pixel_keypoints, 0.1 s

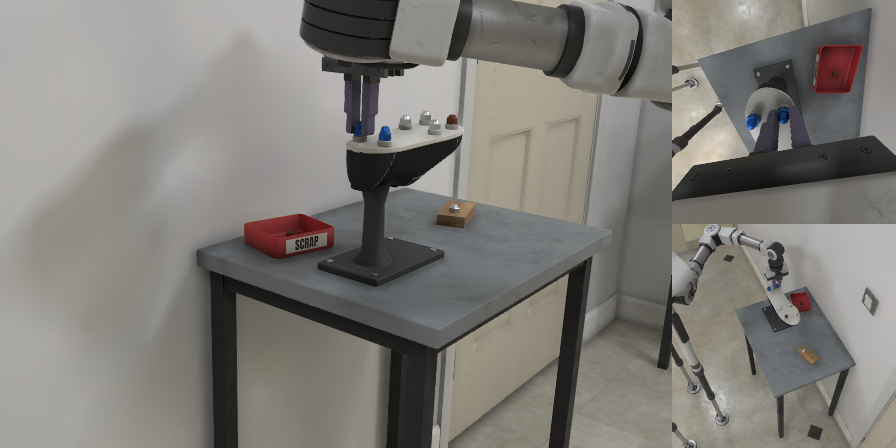R 35 -140 1107, -2 96 29, -76 -20 61, 16. Base. Camera 392, 3 -96 -28

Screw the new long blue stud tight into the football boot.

R527222498528353497520349501 B500500500
